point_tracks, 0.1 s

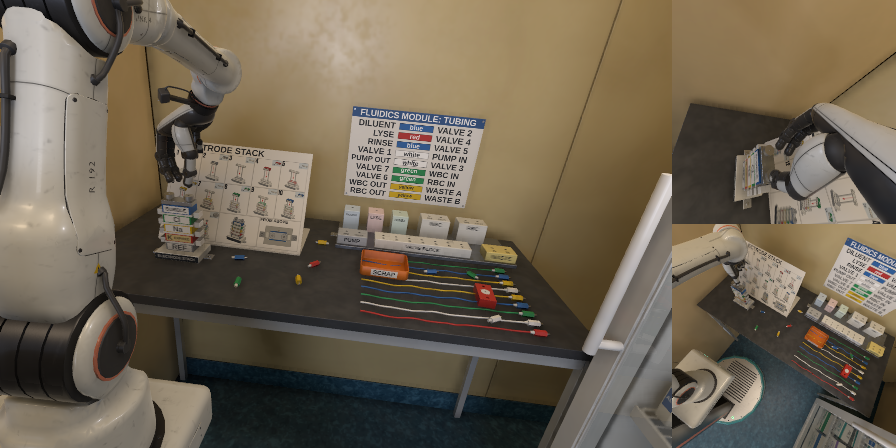R -390 -118 902, -8 92 37, -80 -28 53, 38, tips 21 37 176, 34 96 178, 9 96 178, -14 57 94, -30 56 84. Base. Camera 500, 9 -92 -39
0: (175.5, 127.0, 0.857)
1: (186.2, 178.4, 0.887)
2: (173.1, 173.5, 0.917)
3: (0.021, 0.037, 0.176)
4: (0.034, 0.096, 0.178)
5: (0.009, 0.096, 0.178)
6: (-0.014, 0.057, 0.094)
7: (-0.030, 0.056, 0.084)
base: (0.000, 0.000, 0.000)

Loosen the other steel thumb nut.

0: (173.2, 127.2, 0.856)
1: (181.2, 179.1, 0.882)
2: (174.2, 173.0, 0.923)
6: (-0.014, 0.057, 0.093)
